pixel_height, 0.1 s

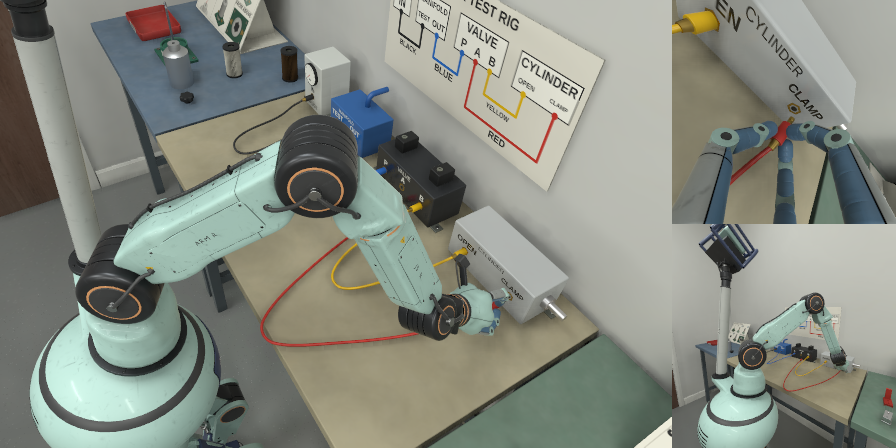R 340 872 599, 68 57 46, 67 -22 -71, 12, tips 0 -17 146, 10 6 143, -11 8 145. Base. Camera 924, 2 73 68, 100 -2 0

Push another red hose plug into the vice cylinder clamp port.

R493305053500500500488t500504498i499499500m503496498
